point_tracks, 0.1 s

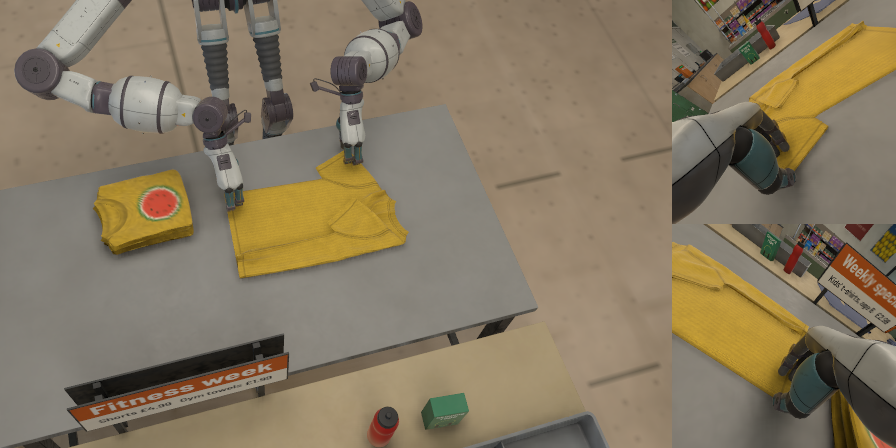R -291 -83 2062, -7 50 86, 28 84 -46, 32, tips 21 32 153, 30 83 155, 6 84 154. L 32 -214 2166, -7 48 87, -27 -85 45, 32, tips 21 -32 153, 30 -84 155, 6 -84 155. Base. Camera 1795, 7 -49 -87
0: (229.1, 169.5, 1.959)
1: (229.6, 186.0, 2.074)
2: (233.6, 201.0, 2.050)
3: (0.021, 0.032, 0.153)
4: (0.030, 0.083, 0.155)
5: (0.006, 0.084, 0.154)
10: (349.3, 126.5, 2.061)
11: (343.3, 143.5, 2.177)
12: (348.3, 157.7, 2.154)
13: (0.021, -0.032, 0.153)
14: (0.030, -0.084, 0.155)
15: (0.006, -0.084, 0.155)
base: (0.000, 0.000, 0.000)

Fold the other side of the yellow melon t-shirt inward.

0: (229.2, 170.3, 1.962)
1: (229.7, 186.7, 2.077)
2: (233.6, 201.7, 2.054)
10: (349.2, 127.1, 2.063)
11: (343.3, 144.2, 2.180)
12: (348.2, 158.3, 2.157)
13: (0.022, -0.032, 0.153)
14: (0.031, -0.083, 0.155)
